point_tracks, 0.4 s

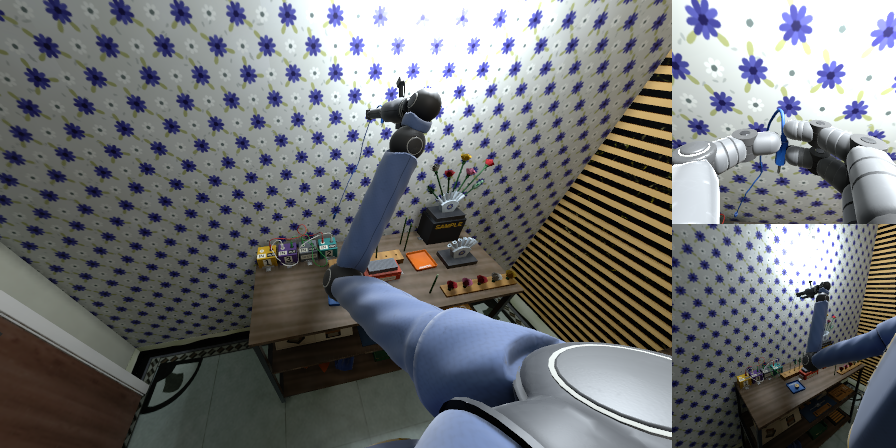R 164 -385 788, -20 -36 91, 98 -13 16, 3, tips 0 -15 158, 15 9 161, -15 12 160. Base. Head -20 38. Camera 900, 0 -78 -62
0: (396.9, 110.5, 0.679)
1: (378.5, 113.8, 0.786)
2: (384.6, 113.5, 0.790)
3: (0.000, -0.015, 0.158)
4: (0.015, 0.009, 0.161)
5: (-0.015, 0.012, 0.160)
base: (0.000, 0.000, 0.000)
head: (-0.352, 0.666)

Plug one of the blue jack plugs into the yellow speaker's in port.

0: (390.9, 86.9, 0.620)
1: (372.5, 89.7, 0.723)
2: (378.4, 89.5, 0.726)
3: (0.000, -0.009, 0.155)
4: (0.015, 0.003, 0.157)
5: (-0.015, 0.007, 0.158)
